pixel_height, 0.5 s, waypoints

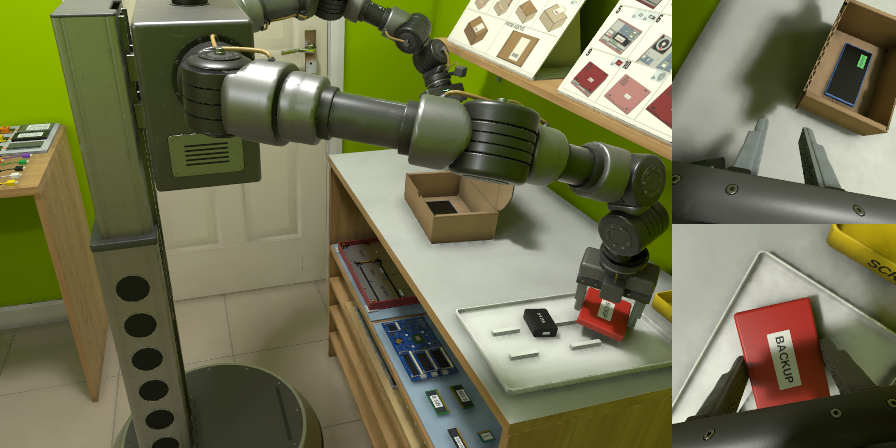R 481 598 764, 15 96 24, 85 0 -53, 76. L 313 491 1365, 29 81 -51, -92 8 -39, 35. Base. Camera 633, 1 49 87, 100 -1 0

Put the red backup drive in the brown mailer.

R600299066500500500490 L452131143500500500500 B500500500
